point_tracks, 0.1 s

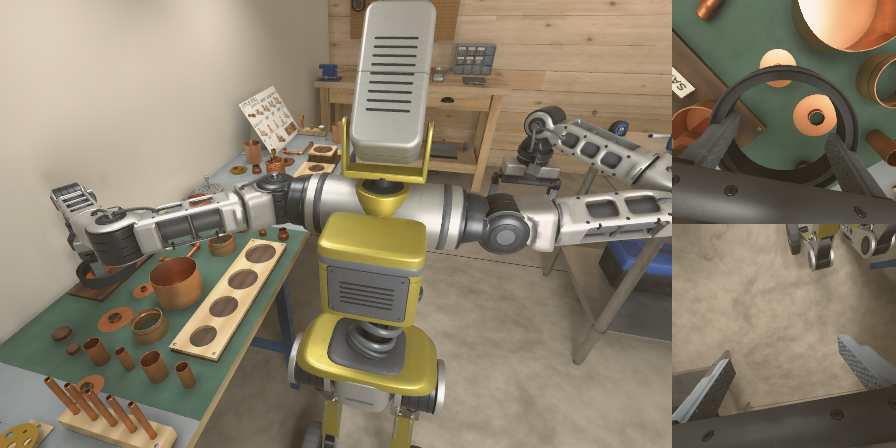R 441 -41 824, 2 82 57, -97 -12 21, 110. L -606 113 894, 2 82 57, 39 52 -76, 91. Base. Camera 720, -2 -82 -57
0: (530.7, 160.7, 0.756)
1: (544.6, 209.2, 0.811)
2: (487.1, 203.3, 0.838)
10: (86.7, 228.6, 0.826)
11: (103.7, 278.9, 0.851)
12: (108.9, 253.2, 0.936)
base: (0.000, 0.000, 0.000)

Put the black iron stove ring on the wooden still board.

0: (531.0, 160.8, 0.756)
1: (544.9, 209.3, 0.811)
2: (487.4, 203.4, 0.838)
10: (86.4, 227.7, 0.824)
11: (103.3, 278.6, 0.848)
12: (108.7, 252.1, 0.936)
base: (0.004, 0.000, -0.001)
